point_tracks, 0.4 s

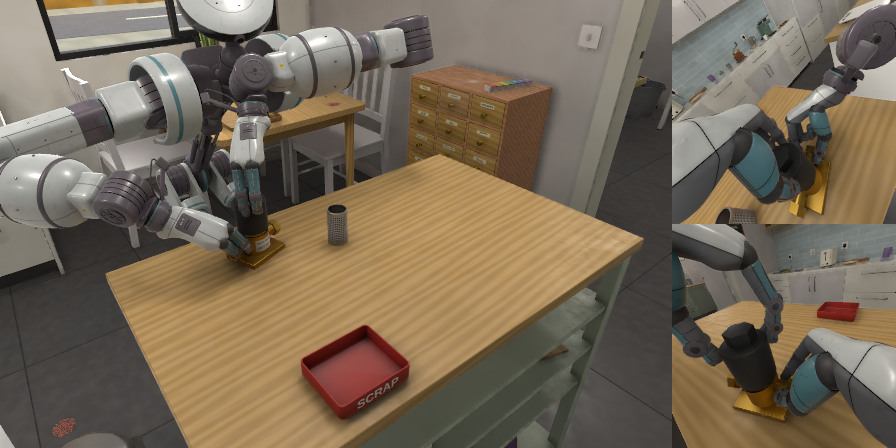R -213 48 1021, 38 37 85, 82 29 -50, 5, tips 22 41 153, 23 78 154, 9 55 78. L -184 -55 1005, 1 85 52, -12 -52 85, 59, tips 23 -18 153, 30 -99 155, 5 -96 155. Camera 1463, -3 -85 -52
0: (202.7, 225.0, 0.919)
1: (232.9, 243.2, 1.027)
2: (241.3, 246.8, 1.014)
3: (0.022, 0.041, 0.153)
4: (0.023, 0.078, 0.154)
5: (0.009, 0.055, 0.078)
10: (242.5, 144.7, 0.942)
11: (249.6, 189.1, 1.038)
12: (248.5, 206.4, 0.971)
13: (0.023, -0.018, 0.153)
14: (0.030, -0.099, 0.155)
15: (0.005, -0.096, 0.155)

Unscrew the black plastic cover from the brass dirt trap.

0: (202.2, 224.8, 0.919)
1: (233.4, 243.4, 1.025)
2: (240.0, 246.2, 1.016)
3: (0.026, 0.075, 0.138)
4: (0.031, 0.042, 0.137)
10: (241.5, 144.2, 0.941)
11: (238.0, 193.1, 1.020)
12: (259.2, 201.2, 0.987)
13: (0.024, -0.059, 0.143)
14: (0.030, -0.072, 0.150)
15: (0.006, -0.082, 0.152)
